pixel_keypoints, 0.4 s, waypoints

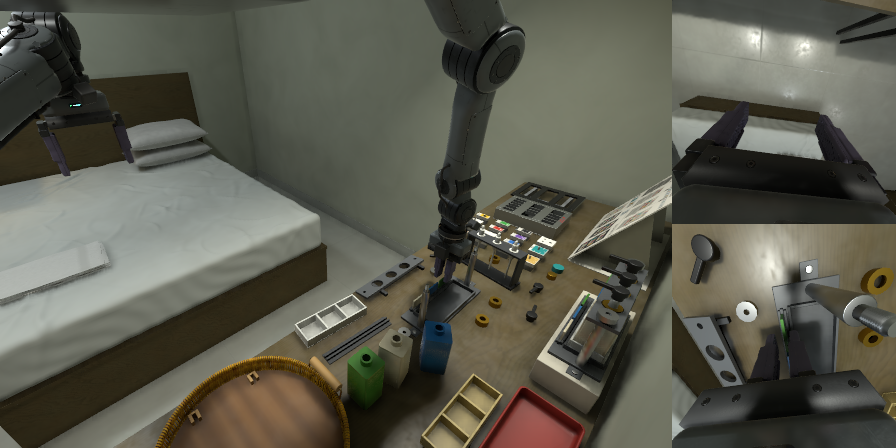R 296 139 883, 1 86 51, 67 37 -64, 18. L -460 -120 619, 1 86 51, -77 33 -54, 94. Base. Camera 1423, -1 -86 -51

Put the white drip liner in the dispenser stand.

R591515452571566461600578451 L237308501 B500500500
